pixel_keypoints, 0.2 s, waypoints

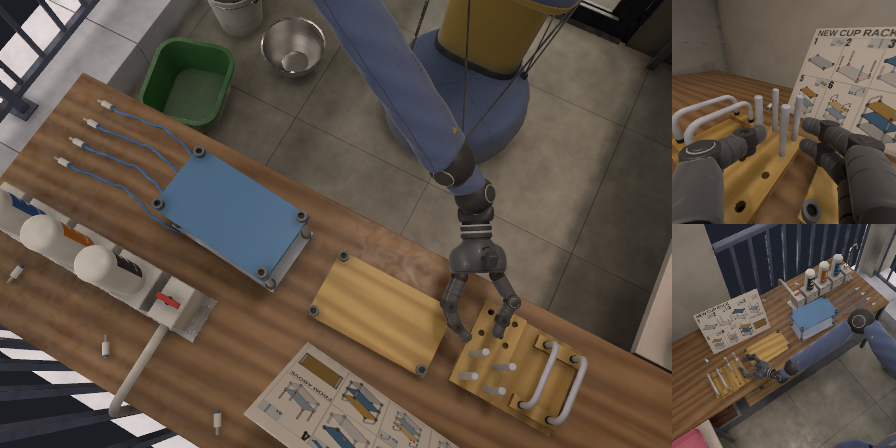R 284 206 985, 4 100 -1, -100 4 -1, 43, tips 0 -34 176, 15 32 178, -15 32 178. Base. Camera 1112, 0 -28 -96

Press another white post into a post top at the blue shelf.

R640573498656664498630665498t500504500i500495500m500496500 B500500500
